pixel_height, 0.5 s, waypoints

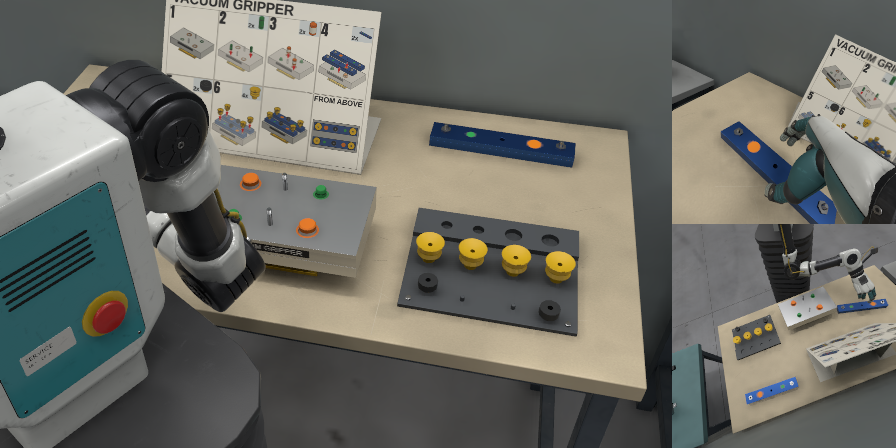R -397 848 1111, -27 95 17, 20 -12 97, 68, tips 15 5 124, 24 88 125, 7 88 125, -10 40 66, -22 39 60. Base. Camera 938, 0 68 73, 100 1 0

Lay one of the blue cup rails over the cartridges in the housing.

R128158057492535517499t500499500i500499500m500500500r500500500l500500500 B500500500
